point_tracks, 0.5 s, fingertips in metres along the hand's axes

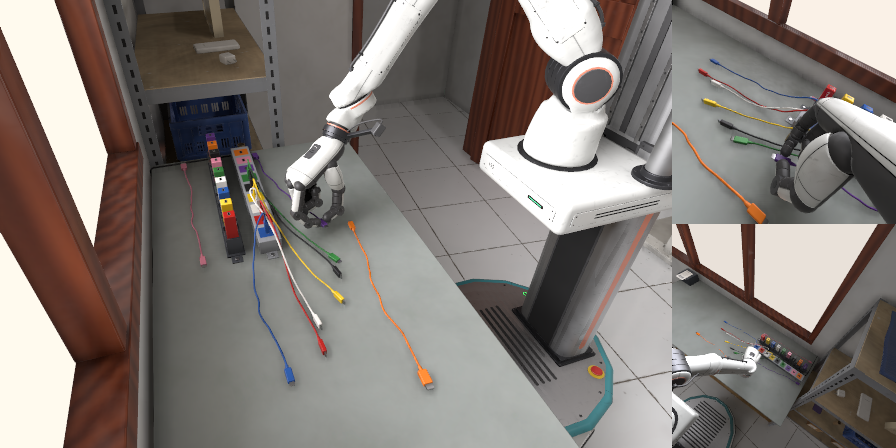R -33 3 1024, 13 91 39, -86 30 -40, 0, tips 24 51 154, 26 79 157, 9 62 92, -14 58 82, -31 58 74. Base. Camera 651, 0 -80 -61
0: (312.2, 173.6, 0.977)
1: (324.3, 222.8, 1.028)
2: (316.5, 225.5, 1.020)
3 thumb: (0.024, 0.051, 0.154)
4 index: (0.026, 0.079, 0.157)
5 middle: (0.009, 0.062, 0.092)
6 ring: (-0.014, 0.058, 0.082)
7 little: (-0.031, 0.058, 0.074)
base: (0.000, 0.000, 0.000)

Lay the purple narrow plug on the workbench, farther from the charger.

0: (311.8, 170.5, 0.976)
1: (324.1, 219.9, 1.026)
2: (316.4, 222.6, 1.018)
3 thumb: (0.025, 0.056, 0.153)
4 index: (0.027, 0.074, 0.155)
5 middle: (0.009, 0.064, 0.089)
6 ring: (-0.015, 0.060, 0.080)
7 little: (-0.030, 0.059, 0.072)
